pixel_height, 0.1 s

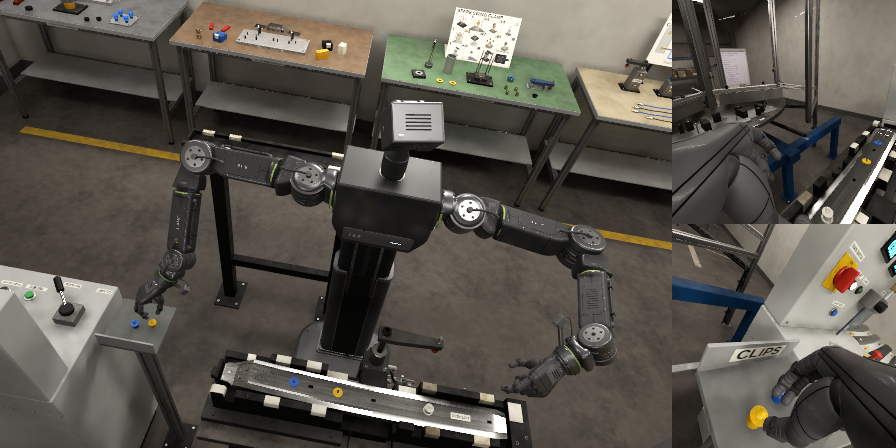R -413 1228 727, -2 99 -15, -90 -8 -43, 19, tips 13 23 105, 20 55 106, 6 55 106, -8 34 55, -18 32 50. L 490 945 449, -61 76 24, 54 17 82, 41, tips 13 -3 98, 13 -76 99, 5 -37 62, -8 -33 55, -18 -33 50. Base. Camera 1287, 8 73 68, 99 -11 0

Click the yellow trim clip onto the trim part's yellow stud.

R151317039501500500499t499500500m500500500r500500500l500500499 L506376342500500500499t500500500i501500500m500500500r500500499l500500500 B500500500
